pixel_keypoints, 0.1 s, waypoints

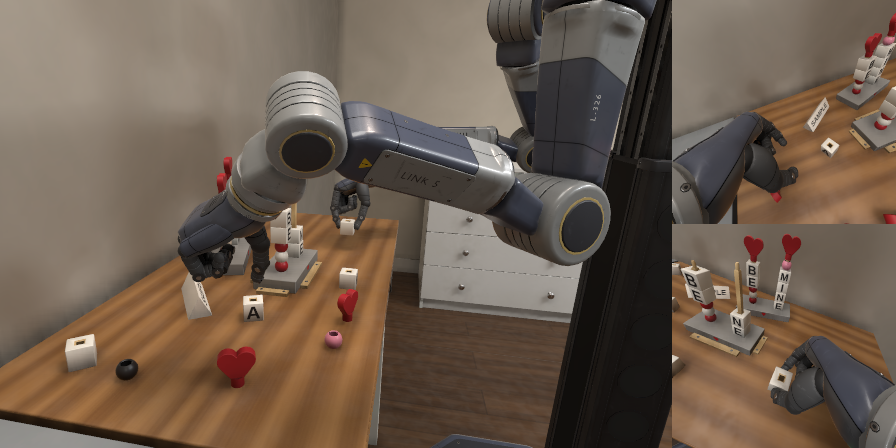R 26 -2 932, -10 99 -11, -98 -8 17, 15, tips 15 25 124, 15 65 125, 7 45 63, -10 41 57, -22 41 51. L -124 58 502, 5 77 64, 98 8 -17, 23, tips 15 -21 124, 15 -73 125, 7 -44 74, -10 -40 66, -21 -39 60. Base. Camera 321, 2 -96 -28

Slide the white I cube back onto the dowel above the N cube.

R508397470508475470499474468t501513497i502487496m500500500r501500501l500501499 L376451500414571501386566499t500500501i500500500m499500499r500499499l500500500 B500500500
